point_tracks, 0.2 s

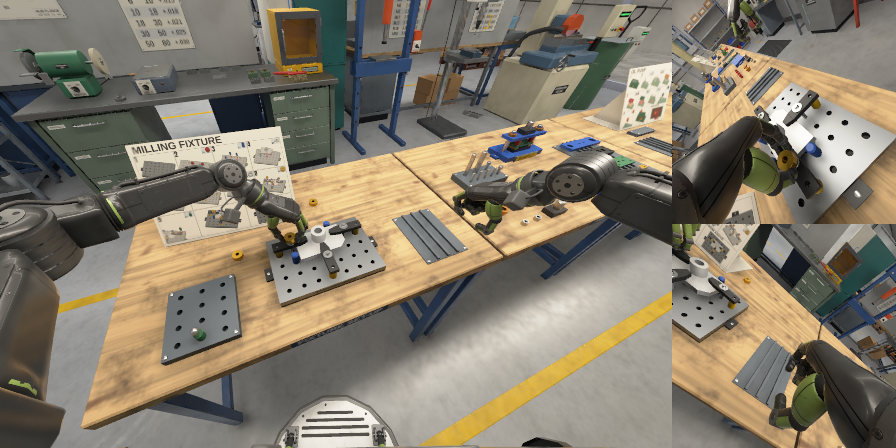R 323 -3 565, 0 69 72, -43 -65 62, 21, tips 16 21 106, 17 72 108, 6 44 74, -10 40 66, -21 39 60. L -127 35 631, 0 70 72, -99 9 -9, 25, tips 16 -27 124, 24 -66 125, 6 -67 126, -10 -43 56, -22 -42 50. Base. Head -1 46. Camera 571, 0 -69 -72
0: (491.6, 181.3, 0.478)
1: (474.3, 227.3, 0.552)
2: (460.8, 216.2, 0.578)
3: (0.016, 0.021, 0.106)
4: (0.017, 0.072, 0.108)
5: (0.006, 0.044, 0.074)
6: (-0.010, 0.040, 0.066)
7: (-0.021, 0.039, 0.060)
10: (281.2, 202.2, 0.545)
11: (280.2, 236.6, 0.629)
12: (296.7, 235.0, 0.633)
13: (0.016, -0.027, 0.124)
14: (0.024, -0.066, 0.125)
15: (0.006, -0.067, 0.126)
16: (-0.010, -0.043, 0.056)
17: (-0.022, -0.042, 0.050)
base: (0.000, 0.000, 0.000)
head: (-0.018, 0.804)

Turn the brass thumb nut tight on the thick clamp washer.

0: (491.7, 181.3, 0.478)
1: (474.3, 227.3, 0.552)
2: (460.9, 216.3, 0.577)
3: (0.017, 0.022, 0.107)
10: (280.9, 202.8, 0.545)
11: (283.2, 234.6, 0.635)
12: (293.1, 237.2, 0.629)
13: (0.015, -0.040, 0.121)
14: (0.023, -0.061, 0.124)
15: (0.006, -0.059, 0.124)
